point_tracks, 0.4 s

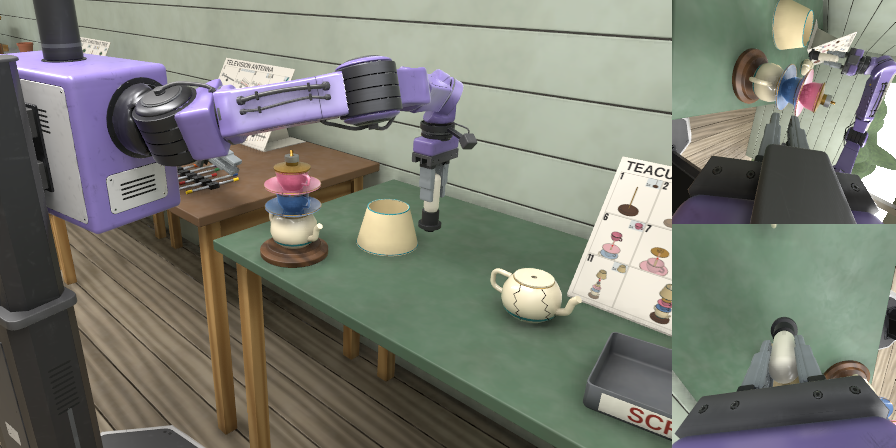R 205 -66 1208, 0 92 39, -72 27 -64, 31. L -244 -139 1351, 78 56 -29, 34 -76 -55, 14. Base. Camera 594, 0 -92 -40
0: (435.7, 136.5, 1.161)
1: (438.8, 189.0, 1.224)
2: (424.2, 194.7, 1.192)
10: (196.4, 138.4, 1.386)
11: (233.9, 158.5, 1.342)
12: (230.5, 170.3, 1.361)
base: (0.000, 0.000, 0.000)

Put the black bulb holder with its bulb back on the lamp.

0: (418.8, 120.6, 1.157)
1: (418.3, 173.6, 1.224)
2: (412.5, 180.1, 1.184)
10: (196.3, 138.4, 1.386)
11: (233.8, 158.5, 1.342)
12: (230.4, 170.3, 1.361)
